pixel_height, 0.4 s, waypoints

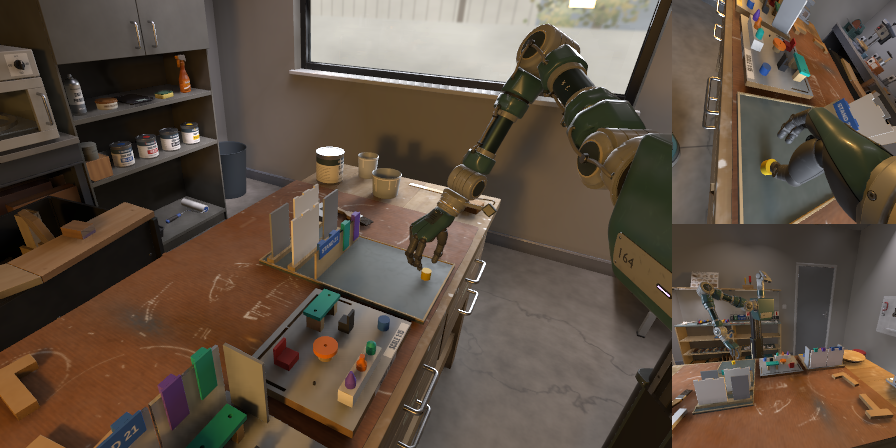R 245 579 856, 0 100 0, -89 0 -45, 38, tips 15 20 124, 24 73 125, 6 73 125, -10 40 66, -21 39 60. Base. Camera 656, 1 49 87, 100 -2 0

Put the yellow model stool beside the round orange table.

R428260066500496500499t500500500i500500500m500500500r500500500l500500500 B500500500
